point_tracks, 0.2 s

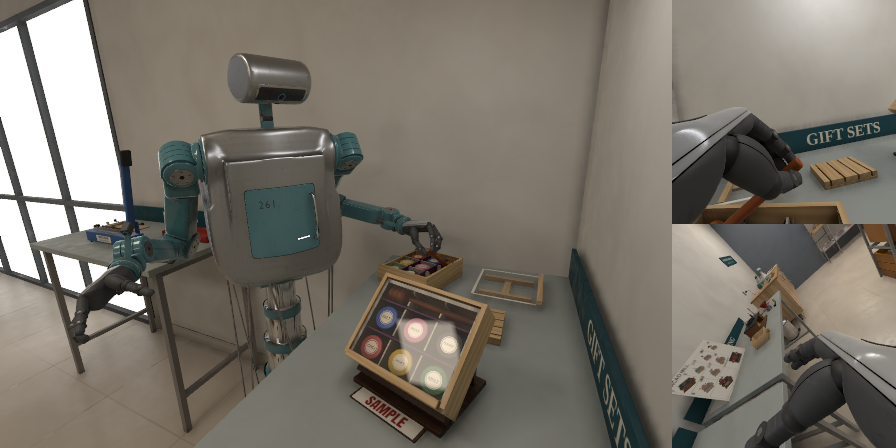R -399 158 620, 75 29 -59, -65 47 -60, 96, tips 15 -12 123, 21 106 124, 4 106 125. L 293 81 1068, 14 80 -59, -77 46 44, 9, tips 15 -33 124, 21 -56 125, 4 -57 125. Base. Camera 499, -5 -96 -26
0: (93.2, 284.2, 0.691)
1: (146.5, 291.4, 0.654)
2: (80.2, 331.4, 0.585)
3: (0.015, -0.012, 0.123)
4: (0.021, 0.106, 0.124)
5: (0.004, 0.106, 0.125)
10: (417.7, 218.6, 1.139)
11: (424.5, 250.8, 1.074)
12: (432.7, 246.9, 1.062)
13: (0.015, -0.033, 0.124)
14: (0.021, -0.056, 0.125)
15: (0.004, -0.057, 0.125)
base: (0.000, 0.000, 0.000)

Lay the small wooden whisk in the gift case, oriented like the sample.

0: (93.0, 284.2, 0.691)
1: (146.3, 291.4, 0.654)
2: (80.0, 331.4, 0.585)
10: (414.7, 223.4, 1.123)
11: (423.6, 257.6, 1.070)
12: (429.1, 255.0, 1.059)
13: (0.017, -0.051, 0.118)
14: (0.020, -0.045, 0.121)
15: (0.004, -0.052, 0.123)
